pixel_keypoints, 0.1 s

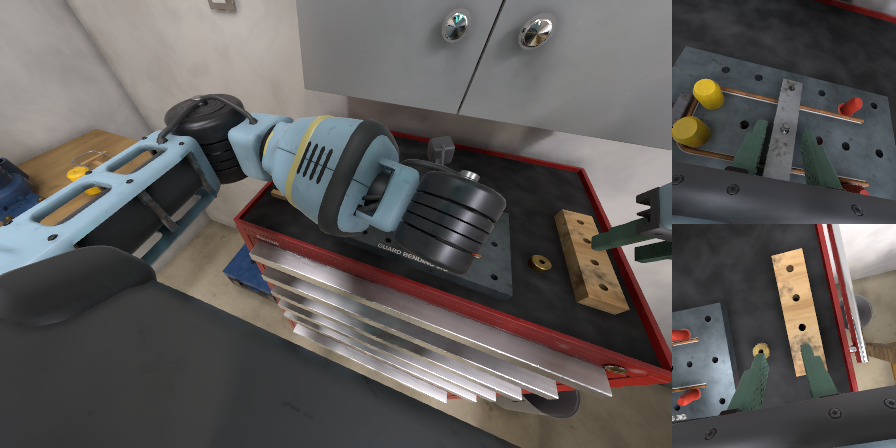R 380 31 294, 13 34 93, 93 30 -24, 37. L 156 -10 398, 29 -4 96, 91 31 -26, 38. Base. Camera 343, 0 -63 -77

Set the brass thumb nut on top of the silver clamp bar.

R897479517757523509810544509 L595489490
